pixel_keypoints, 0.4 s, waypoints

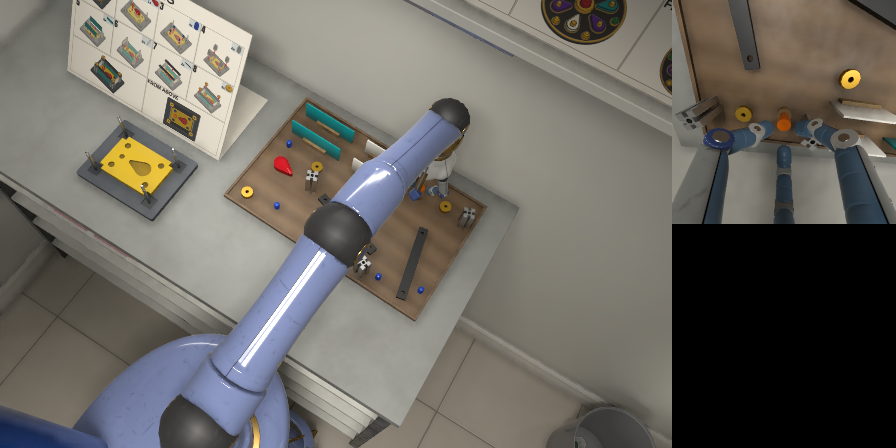R 183 -89 1317, -4 35 93, -56 -78 27, 28, tips 0 -22 146, 19 11 147, -19 11 147. Base. Camera 2079, 7 -40 -91

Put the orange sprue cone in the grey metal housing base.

R593408523591460521576431522t500500501i500500500m500500500 B500500500
